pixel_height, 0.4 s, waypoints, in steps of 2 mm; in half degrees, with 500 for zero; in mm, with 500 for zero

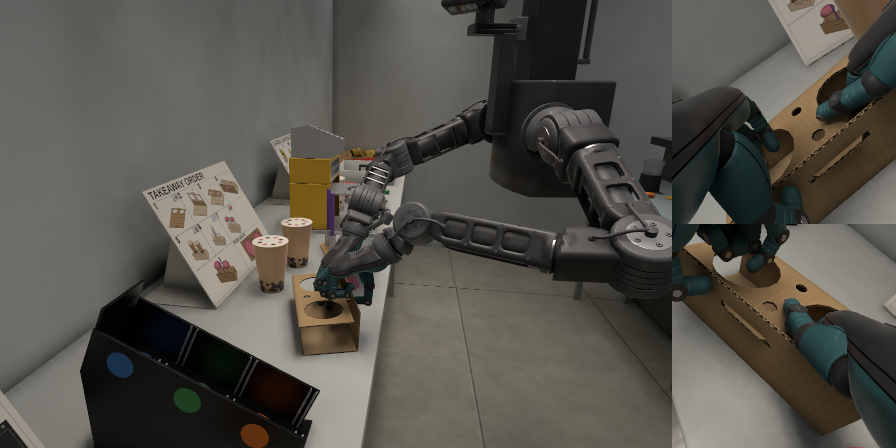R 28 460 929, 20 97 -17, -86 9 -50, 0, tips 54 105 72, 21 103 125, 0 87 123, -13 103 122. L 15 421 813, -17 99 0, 99 17 -4, 24, tips 18 -20 106, 16 -74 108, 6 -43 74, -10 -40 66. Camera 1246, 0 30 96, 100 0 0

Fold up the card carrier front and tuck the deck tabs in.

R349299387501500495500t501499501i500501500m499501499r501492500 L344311406499494475499t499499500i500500500m500500500r500500500
